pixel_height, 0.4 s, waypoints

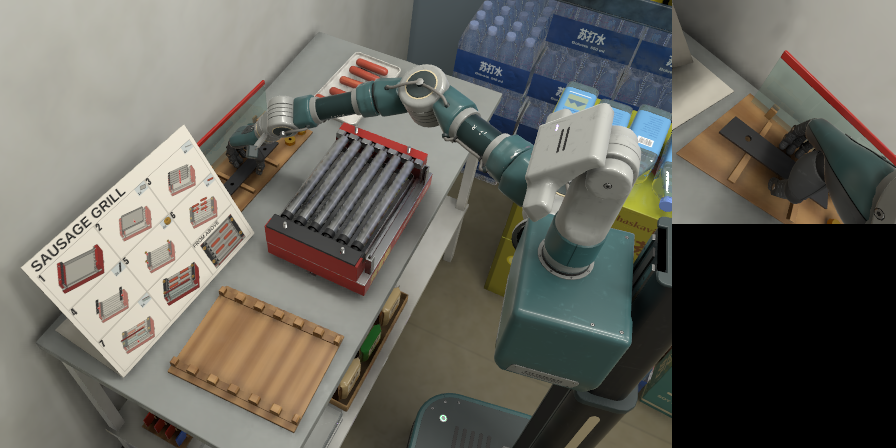R -205 1170 1082, 1 100 0, -88 0 47, 45, tips 15 17 125, 21 77 125, 4 77 125, -13 77 122, -28 79 109. Base. Camera 1196, 1 79 61, 100 -1 0

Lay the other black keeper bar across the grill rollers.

R247165025500500500490t500502500i500497500m500498500r500494500l500494500 B500500500
